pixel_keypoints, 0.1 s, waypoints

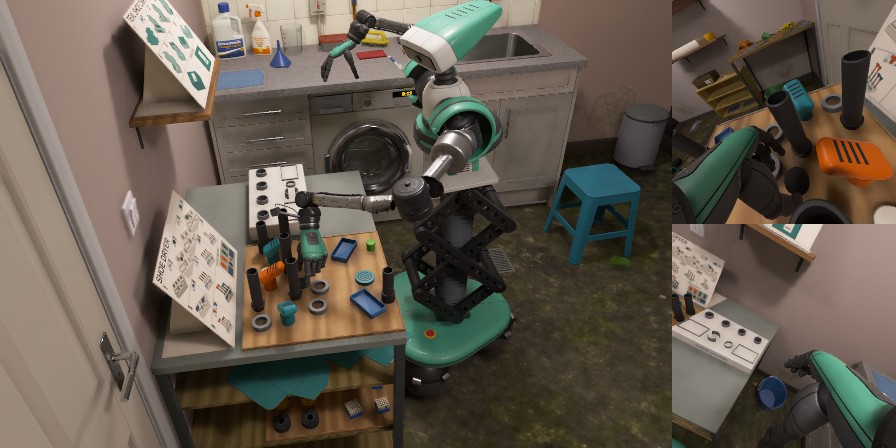R 18 -545 2059, 7 91 41, -99 10 -5, 96, tips 15 -12 123, 21 106 124, 4 106 125, -13 107 122, -28 104 102. L -96 151 1636, -18 85 50, -33 -53 78, 38, tips 15 -10 124, 15 -83 125, 6 -44 75, -10 -40 66, -21 -39 60. Base. Camera 1118, -6 -81 -58

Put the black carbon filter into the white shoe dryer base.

R502230500519278500488282500 L473527504463567506470587502t500500500i500500500m500500500r500500501l501500500 B501500500
